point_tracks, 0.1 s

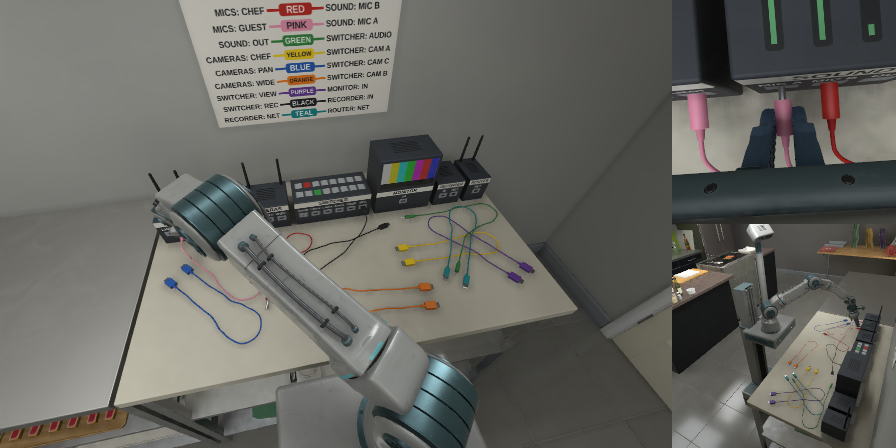R -397 31 898, -7 29 95, 98 -15 12, 14. Base. Camera 737, 0 -67 -74
0: (189.7, 221.2, 0.784)
1: (199.5, 233.9, 0.896)
2: (210.9, 232.2, 0.900)
base: (0.000, 0.000, 0.000)

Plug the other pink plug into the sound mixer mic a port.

0: (190.3, 218.4, 0.792)
1: (202.3, 230.7, 0.905)
2: (209.0, 229.7, 0.907)
